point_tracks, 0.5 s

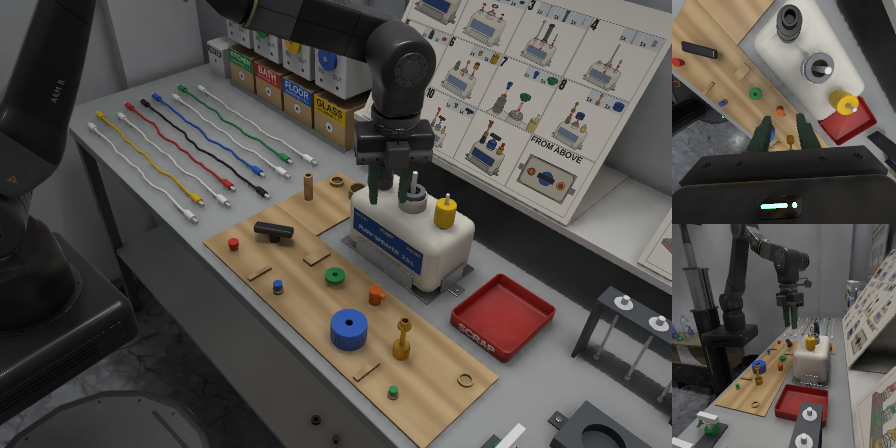R 82 -46 883, -2 76 65, 100 -5 8, 35. Base. Camera 1510, 1 -76 -65
0: (393.3, 126.8, 0.805)
1: (369.6, 194.2, 0.881)
2: (404.3, 192.7, 0.885)
base: (0.000, 0.000, 0.000)

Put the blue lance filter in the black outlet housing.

0: (319.6, 168.4, 0.830)
1: (304.5, 233.2, 0.901)
2: (335.0, 226.2, 0.915)
